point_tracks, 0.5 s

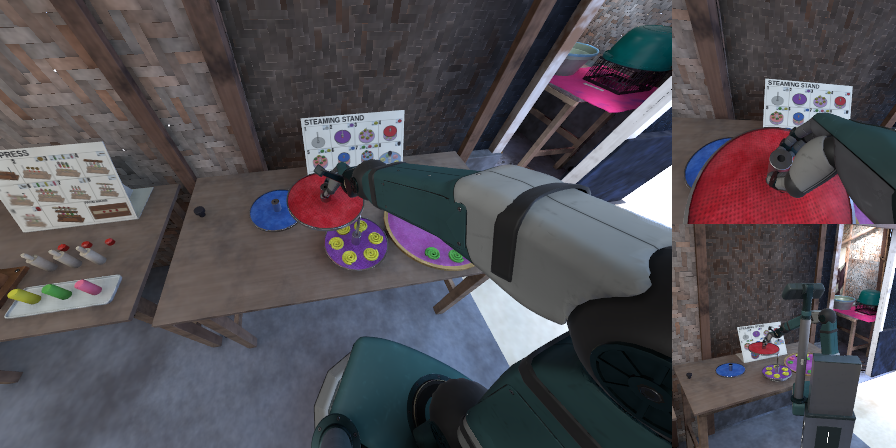R -28 -96 631, -54 39 75, 25 -77 58, 23, tips 15 27 124, 22 65 125, 5 66 126. Base. Head 24 53. Camera 708, 0 -60 -80
0: (350.1, 164.1, 0.542)
1: (322.9, 194.5, 0.619)
2: (327.2, 183.9, 0.644)
3: (0.015, 0.027, 0.124)
4: (0.022, 0.065, 0.125)
5: (0.005, 0.066, 0.126)
base: (0.000, 0.000, 0.000)
head: (0.422, 0.921)

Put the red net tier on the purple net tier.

0: (390.6, 171.7, 0.518)
1: (358.4, 198.0, 0.606)
2: (361.9, 191.1, 0.622)
3: (0.016, 0.043, 0.120)
4: (0.021, 0.055, 0.122)
5: (0.004, 0.059, 0.123)
